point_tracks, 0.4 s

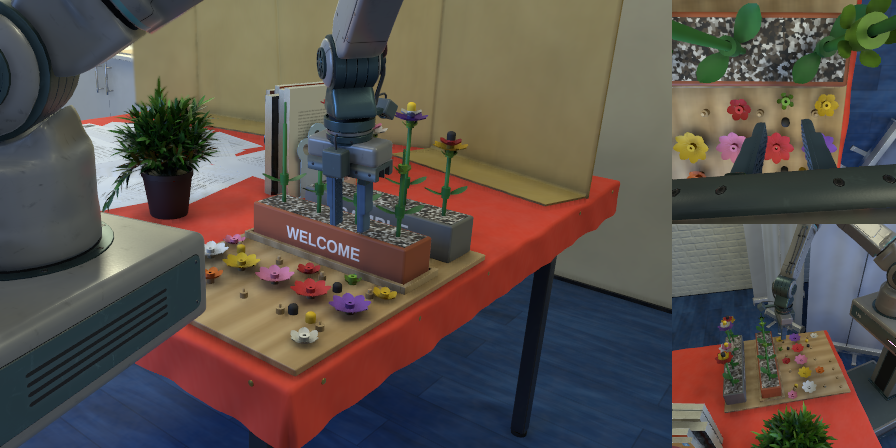R 20 -7 971, 1 91 41, 83 22 -51, 35. Base. Camera 442, 4 -94 -34
0: (348.6, 137.2, 0.923)
1: (332.7, 214.1, 0.985)
2: (365.1, 222.3, 0.958)
base: (0.000, 0.000, 0.000)

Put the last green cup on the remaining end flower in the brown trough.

0: (348.7, 176.0, 0.943)
1: (334.9, 248.0, 1.009)
2: (365.6, 257.5, 0.979)
